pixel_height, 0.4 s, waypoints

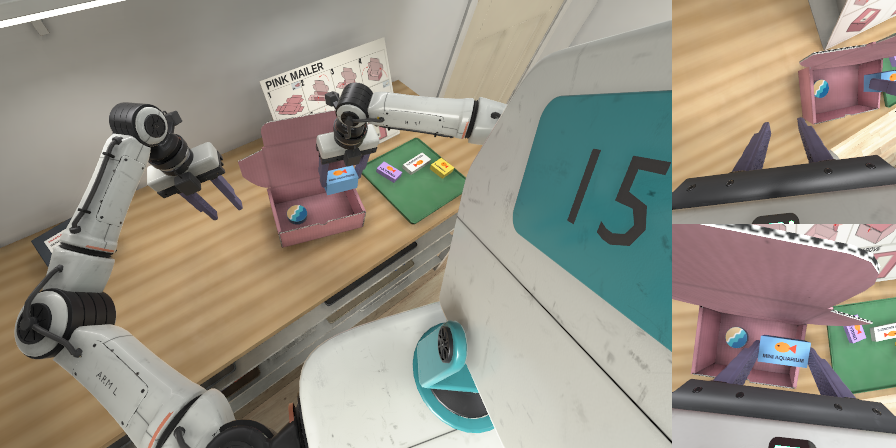R 30 615 546, -6 98 19, 95 0 32, 84. L -234 583 416, 24 97 8, 92 -25 30, 50. Base. Camera 744, 2 84 54, 100 -3 0

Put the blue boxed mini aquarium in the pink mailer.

R322186083501498501490 L224208161500500500500 B500500500
